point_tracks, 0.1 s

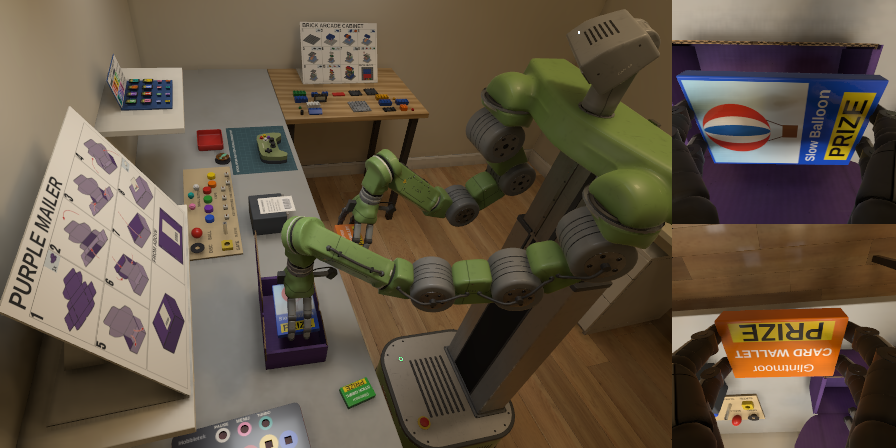R 44 40 1224, -31 72 62, 22 69 -70, 103, tips 19 -61 148, 18 58 147, -18 58 147, -18 -60 147. L -103 209 1047, -14 73 66, 20 68 -71, 126, tips 18 79 143, 18 -83 140, -18 -82 141, -18 80 143. Base. Camera 1767, 11 -73 -68
0: (364.4, 205.7, 1.149)
1: (345.1, 222.1, 1.266)
2: (355.3, 252.1, 1.181)
3: (0.019, -0.061, 0.148)
4: (0.018, 0.058, 0.147)
5: (-0.018, 0.058, 0.147)
6: (-0.018, -0.060, 0.147)
10: (297.7, 275.4, 0.968)
11: (297.6, 332.1, 0.995)
12: (290.1, 283.9, 1.099)
13: (0.018, 0.079, 0.143)
14: (0.018, -0.083, 0.140)
15: (-0.018, -0.082, 0.141)
16: (-0.018, 0.080, 0.143)
base: (0.000, 0.000, 0.000)

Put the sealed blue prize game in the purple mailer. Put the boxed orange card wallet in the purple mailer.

0: (364.7, 205.6, 1.150)
1: (345.8, 223.7, 1.261)
2: (354.9, 250.0, 1.186)
3: (0.019, -0.050, 0.149)
4: (0.018, 0.036, 0.148)
5: (-0.018, 0.036, 0.148)
6: (-0.018, -0.034, 0.148)
10: (293.1, 278.9, 1.004)
11: (292.1, 333.3, 1.033)
12: (285.5, 286.3, 1.136)
13: (0.018, 0.064, 0.148)
14: (0.018, -0.062, 0.148)
15: (-0.018, -0.063, 0.148)
16: (-0.018, 0.056, 0.150)
